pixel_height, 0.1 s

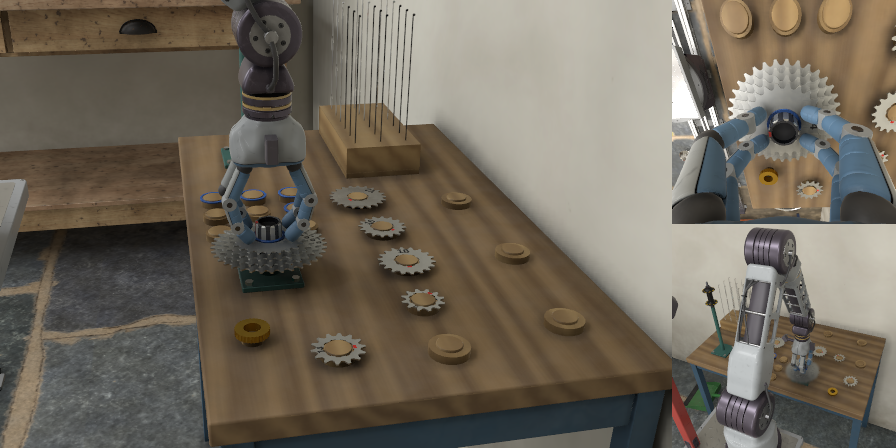R -80 445 946, -1 100 1, 98 1 19, 37, tips 18 -27 147, 18 27 147, -18 26 146, -18 -26 147. Base. Camera 519, 1 42 91, 100 -1 0

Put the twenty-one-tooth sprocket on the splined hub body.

R268224074500500500505t500498500i500502500m500503500r500496500 B500500500
